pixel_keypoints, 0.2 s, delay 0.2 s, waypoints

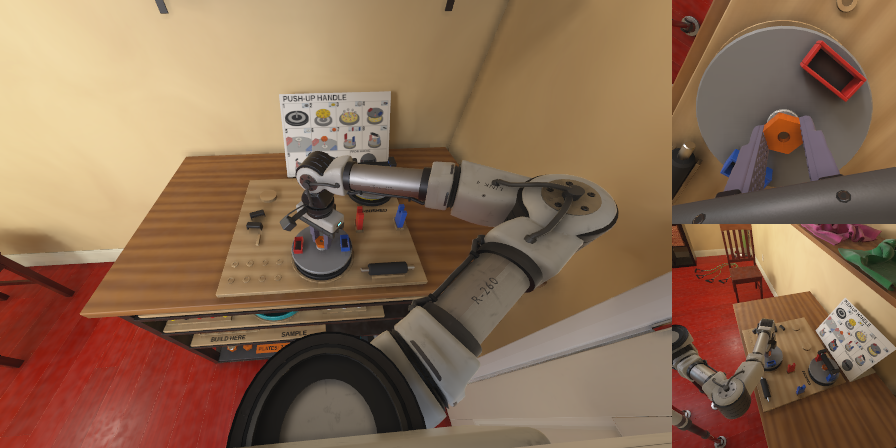R -38 46 610, 0 66 75, -80 -45 40, 30. Base. Head -4 49. Camera 569, 0 -66 -75

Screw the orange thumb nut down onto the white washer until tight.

R483477498484528504485519493 B499500500
